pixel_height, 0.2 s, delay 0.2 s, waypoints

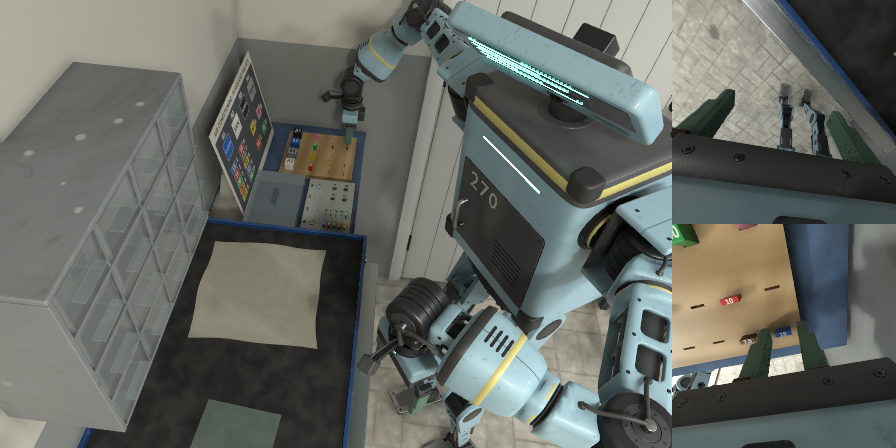R 95 1080 1409, 1 100 0, 11 0 99, 31. L 149 847 434, 0 100 0, -41 0 91, 110. Base. Camera 1098, 3 73 68, 100 -5 0

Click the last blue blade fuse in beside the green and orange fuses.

R348136016499499500469 L397376251 B500500500
